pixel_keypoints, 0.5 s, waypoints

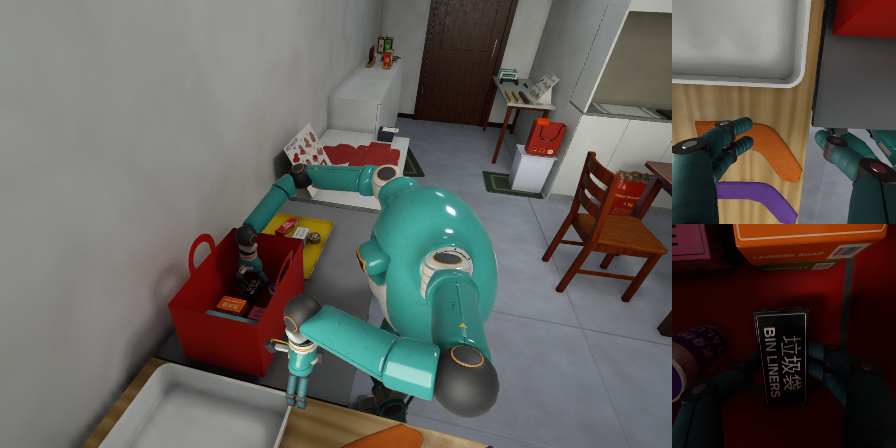R -309 233 1318, -3 82 57, -97 -17 19, 45, tips 0 -31 145, 12 31 147, -12 31 146. L -70 362 802, -3 82 57, 25 -55 80, 68, tips 0 43 146, 12 -42 147, -12 -42 147. Base. Camera 986, 3 -82 -57

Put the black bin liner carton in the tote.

R413556501423594502411591500t500510497i500492498m500492498 L467687500474709503462765497t500501500i500500500 B500500500
